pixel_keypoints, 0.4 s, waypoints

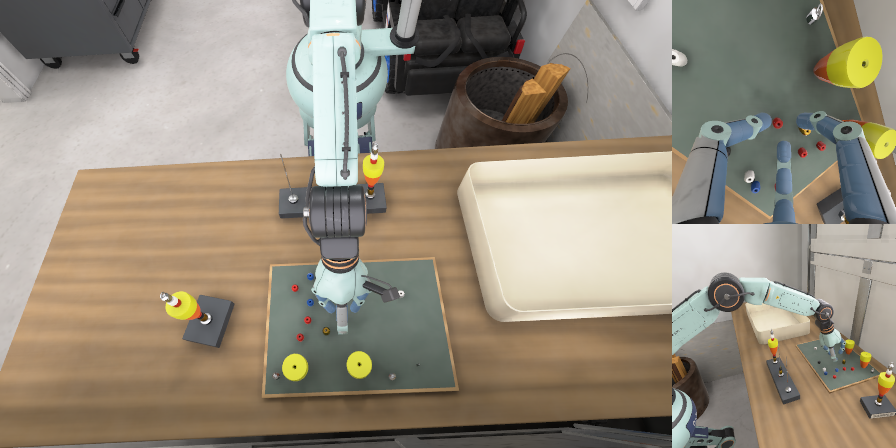R 13 169 632, 4 74 67, -87 36 -34, 35, tips 0 -25 146, 22 13 147, -22 13 146. Base. Camera 689, -4 -46 -89

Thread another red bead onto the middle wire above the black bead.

R504572506517623503495640506t500505500i496498500m504498500 B500500500
